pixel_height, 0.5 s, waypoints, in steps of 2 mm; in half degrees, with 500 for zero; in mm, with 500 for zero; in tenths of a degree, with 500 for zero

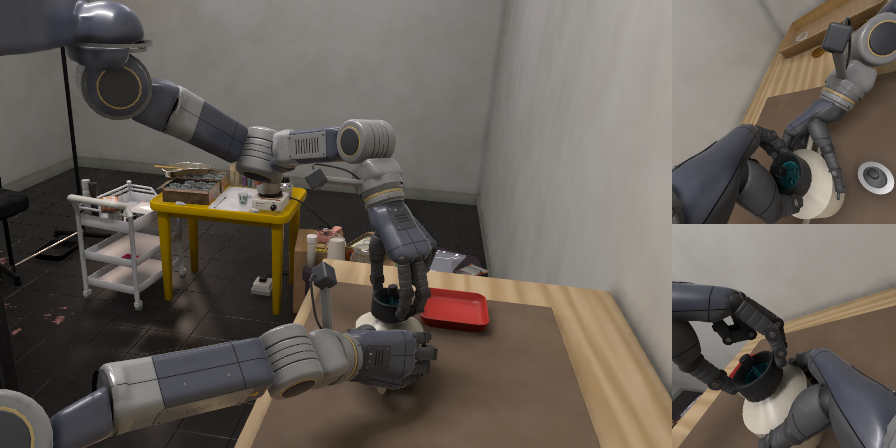R 99 464 755, 11 42 90, 99 0 -12, 94, tips 15 -6 124, 21 103 125, 4 101 126, -13 99 122, -28 96 107. L 101 405 762, 0 100 1, -52 -1 85, 50, tips 15 -14 124, 24 -79 125, 5 -78 125, -10 -41 57, -21 -40 52. Base. Camera 1388, 2 36 93, 100 -5 0

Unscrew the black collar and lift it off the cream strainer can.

R388336462500500500486t502547500i500472503m500483500r500495501l500500500 L390299492500383500485t506461489i498521496m500518495r500498498l500499499 B500500500
